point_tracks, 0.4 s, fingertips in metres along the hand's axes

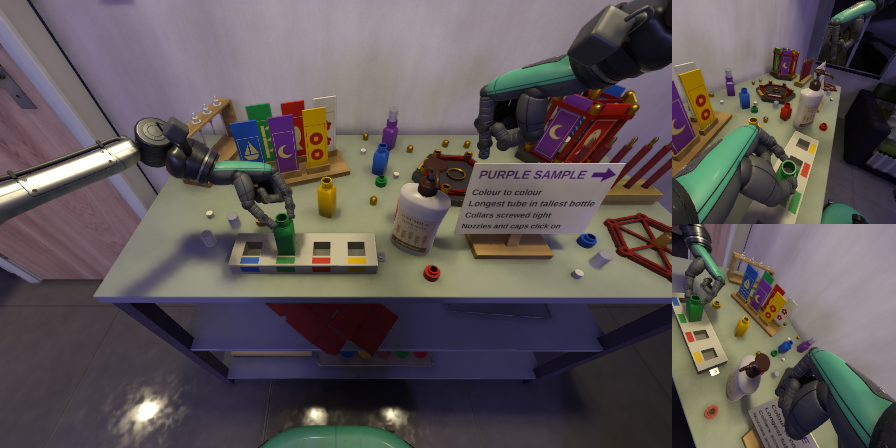R 221 -106 395, 1 67 74, -49 -64 59, 0, tips 21 44 80, 17 48 125, 6 43 74, -10 40 66, -22 39 60. L -99 -13 487, 49 85 20, -72 52 -45, 12, tips 15 -27 124, 16 -64 126, 7 -45 63, -10 -43 56, -22 -42 51. Base. Head 0 40. Camera 1277, 0 -66 -75
0: (529.2, 57.8, 0.306)
1: (492.3, 153.7, 0.389)
2: (481.0, 147.0, 0.400)
3 thumb: (0.021, 0.044, 0.080)
4 index: (0.017, 0.048, 0.125)
5 middle: (0.006, 0.043, 0.074)
6 ring: (-0.010, 0.040, 0.066)
7 little: (-0.022, 0.039, 0.060)
10: (243.0, 155.9, 0.463)
11: (272.6, 220.6, 0.480)
12: (287.3, 211.4, 0.495)
13 thumb: (0.015, -0.027, 0.124)
14 index: (0.016, -0.064, 0.126)
15 middle: (0.007, -0.045, 0.063)
16 ring: (-0.010, -0.043, 0.056)
17 little: (-0.022, -0.042, 0.051)
base: (0.000, 0.000, 0.000)
head: (0.000, 0.705)

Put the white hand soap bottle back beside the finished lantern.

0: (529.5, 57.8, 0.305)
1: (492.5, 153.7, 0.388)
2: (481.2, 147.1, 0.400)
10: (240.7, 149.1, 0.453)
11: (269.3, 216.6, 0.468)
12: (287.8, 205.2, 0.486)
13 thumb: (0.015, -0.022, 0.124)
14 index: (0.016, -0.071, 0.126)
15 middle: (0.007, -0.044, 0.072)
16 ring: (-0.010, -0.041, 0.062)
17 little: (-0.022, -0.040, 0.055)
